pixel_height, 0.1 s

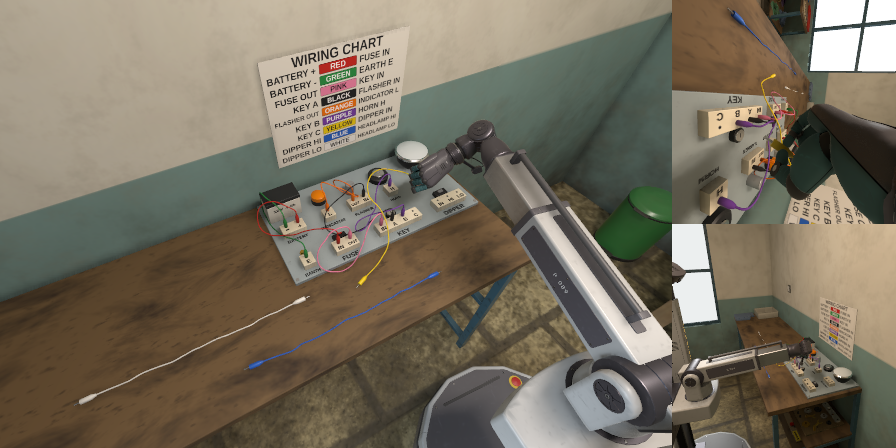R 203 696 747, -62 68 40, -54 1 -84, 0, tips 19 38 103, 19 57 103, 7 32 70, -8 29 64, -17 31 57. Base. Camera 841, -2 76 65, 100 3 0

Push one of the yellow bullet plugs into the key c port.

R408188121t500505497i501496498m500500500r500500499l501500501 B500500500
